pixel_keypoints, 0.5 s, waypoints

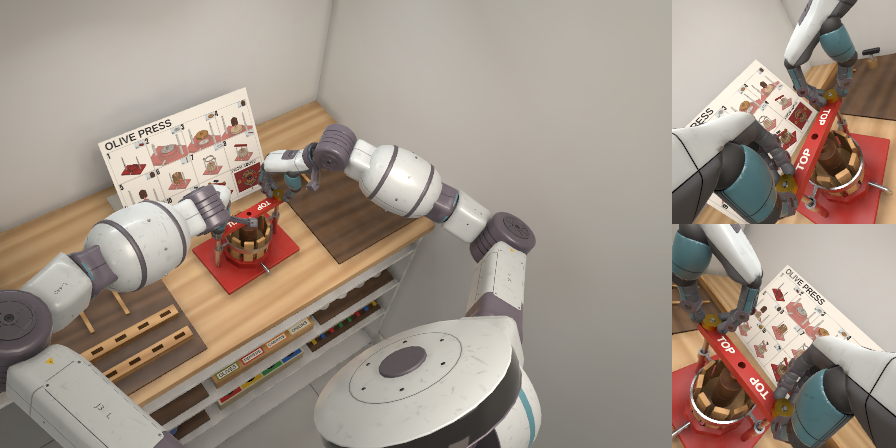R -146 -80 1567, -15 58 80, -88 -44 15, 19, tips 21 38 153, 33 77 154, 8 77 154. L -285 6 1477, -16 57 80, 6 82 -57, 18, tips 22 -37 153, 34 -78 154, 9 -75 153. Base. Camera 1430, 15 -58 -80

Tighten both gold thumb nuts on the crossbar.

R446406500446456500439448501t504526491i498489496m500488495 L382457500382508503382496497t496487497i498509497m500502499 B500500500
